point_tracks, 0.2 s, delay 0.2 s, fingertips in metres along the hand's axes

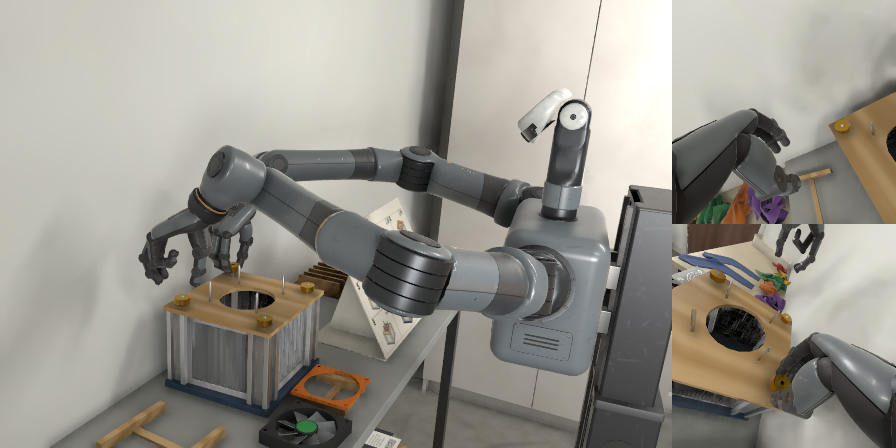R -224 87 1377, -6 95 29, -62 19 -76, 20, tips 17 27 123, 25 65 125, 6 61 125, -14 43 56. L -268 88 1080, -6 95 30, 97 12 -19, 44, tips 17 -17 123, 26 -77 124, 6 -77 125, -13 -40 67. Base. Camera 697, 6 -95 -29
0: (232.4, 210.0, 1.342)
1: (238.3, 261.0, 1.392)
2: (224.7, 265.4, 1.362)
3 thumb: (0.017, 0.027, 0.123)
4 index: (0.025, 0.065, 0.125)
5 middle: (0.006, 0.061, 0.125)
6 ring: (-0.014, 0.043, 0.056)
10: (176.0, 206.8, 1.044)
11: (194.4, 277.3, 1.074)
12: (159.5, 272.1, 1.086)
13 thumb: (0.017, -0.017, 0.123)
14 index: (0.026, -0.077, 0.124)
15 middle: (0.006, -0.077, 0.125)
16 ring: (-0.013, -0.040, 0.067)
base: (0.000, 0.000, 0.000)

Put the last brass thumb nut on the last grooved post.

0: (232.5, 211.8, 1.344)
1: (235.9, 263.4, 1.389)
2: (227.3, 266.2, 1.369)
3 thumb: (0.019, 0.046, 0.117)
4 index: (0.024, 0.054, 0.122)
5 middle: (0.006, 0.053, 0.121)
6 ring: (-0.013, 0.043, 0.057)
10: (176.2, 206.7, 1.044)
11: (194.6, 277.2, 1.074)
12: (159.7, 272.0, 1.086)
16 ring: (-0.013, -0.040, 0.066)
